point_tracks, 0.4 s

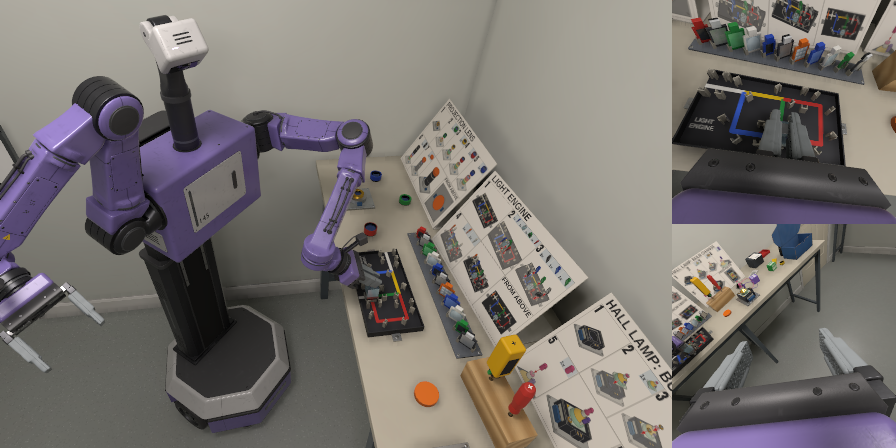R -458 204 736, 72 69 5, -56 63 -54, 94. L 107 154 1174, 73 40 55, 16 68 -71, 13. Base. Camera 1000, 5 -73 -69
0: (18.5, 293.3, 0.731)
1: (99.2, 316.2, 0.767)
2: (39.9, 367.2, 0.706)
10: (342.3, 263.4, 1.108)
11: (374.9, 283.3, 1.162)
12: (372.2, 274.0, 1.186)
base: (0.000, 0.000, 0.000)

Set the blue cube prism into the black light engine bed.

0: (18.4, 293.2, 0.731)
1: (99.1, 316.1, 0.767)
2: (39.8, 367.1, 0.706)
10: (341.8, 266.1, 1.116)
11: (373.7, 283.9, 1.175)
12: (372.1, 278.3, 1.189)
